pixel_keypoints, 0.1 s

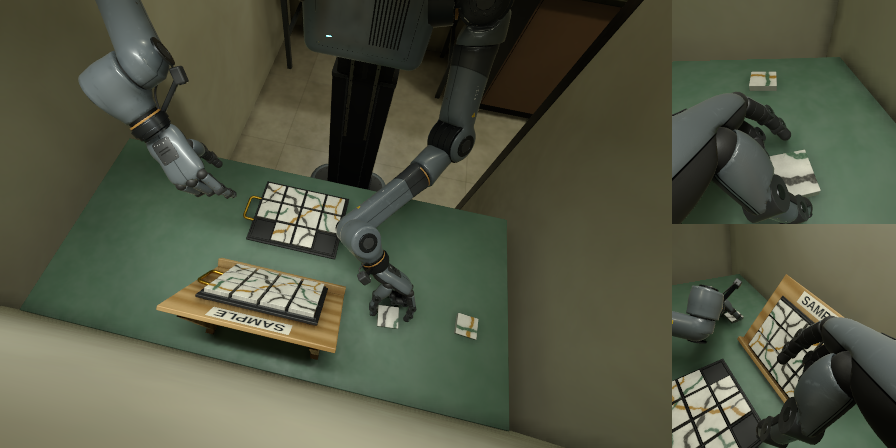R -231 -91 634, 33 22 92, 36 87 -34, 42, tips 17 6 124, 27 86 125, 6 44 75, -13 40 66. L 136 219 782, -12 87 47, -99 -9 -8, 44, tips 17 -4 123, 27 -86 125, 6 -44 74, -13 -40 66. Base. Camera 825, 5 -42 -91

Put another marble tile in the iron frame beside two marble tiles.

R337393500382415498389449501t500500500i500500500m500500500r500500500 L572574494544626498566634492t500499500i500500500m500500500r500500500 B500500500
